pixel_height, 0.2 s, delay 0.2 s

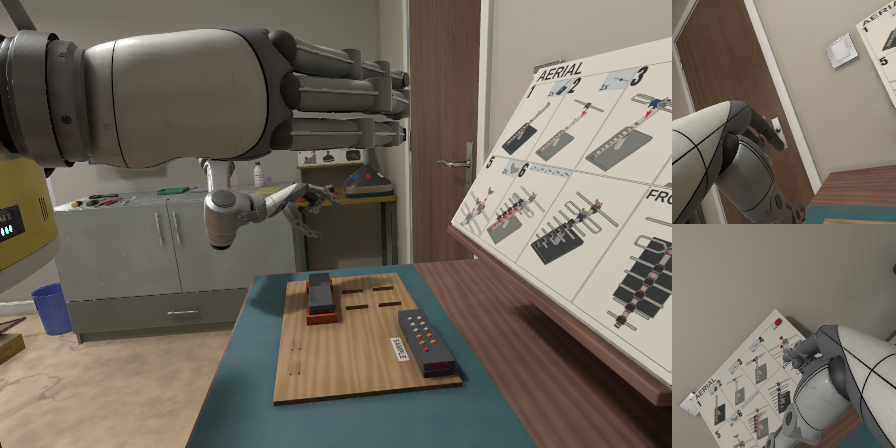R -14 -15 306, 49 14 86, 87 -1 -49, 104, tips 9 -10 133, 25 112 135, 7 113 135, -11 113 131. L -37 217 884, 75 64 18, -51 72 -47, 45, tips 12 -8 133, 17 -93 134, 7 -47 80, -11 -43 71. Base. Camera 410, -2 25 97, 100 6 0

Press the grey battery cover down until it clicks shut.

R315101425 L326218193500500500499t500500500i500500500m500500499r500500501 B500500500
